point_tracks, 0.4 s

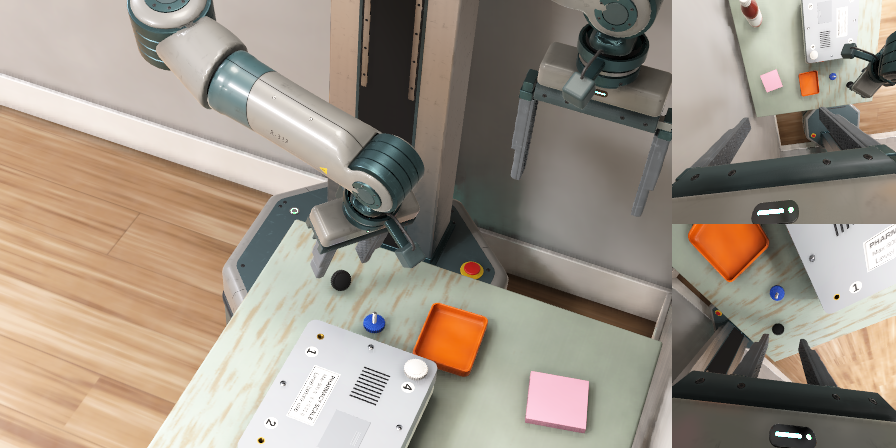R 7 47 1499, -19 41 89, -90 29 -32, 56. L 274 -46 1262, -2 69 73, -91 -31 27, 128. Camera 1212, 2 -69 -73
0: (358.7, 221.7, 1.392)
1: (365.4, 249.7, 1.511)
2: (314.4, 266.9, 1.487)
10: (597.8, 101.1, 1.175)
11: (514.9, 163.4, 1.282)
12: (642.6, 202.3, 1.243)

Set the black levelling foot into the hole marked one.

0: (370.6, 227.6, 1.401)
1: (375.4, 252.7, 1.522)
2: (326.0, 272.0, 1.497)
10: (597.4, 100.9, 1.175)
11: (514.5, 163.3, 1.282)
12: (642.2, 202.1, 1.243)
